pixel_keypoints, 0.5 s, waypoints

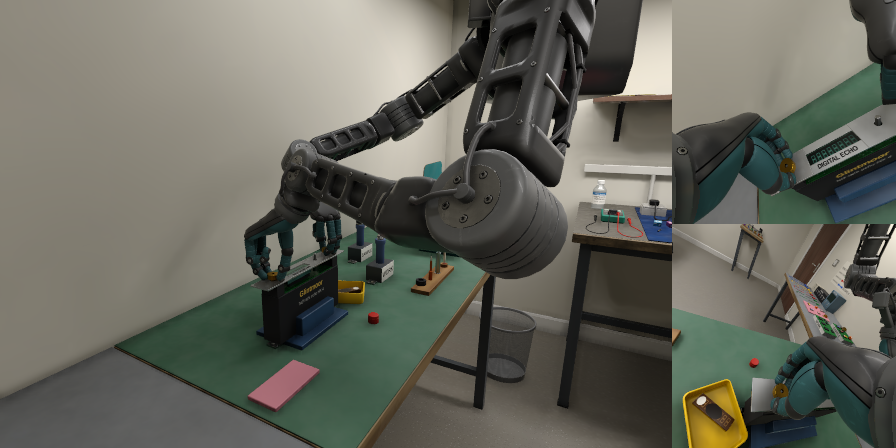R -21 54 929, 2 97 24, 49 21 -85, 19, tips 16 27 125, 24 61 126, 6 60 126, -10 40 66. L -122 94 776, 1 97 24, 89 10 -44, 18, tips 15 -29 125, 24 -63 125, 6 -62 126, -10 -40 66. Base. Camera 432, -1 -97 -24

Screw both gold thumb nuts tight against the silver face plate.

R488458501490532494489536508t501520494i499493497m499494496r500500495 L433481502438574501435569502t502478492i498511497m499511495r500500497
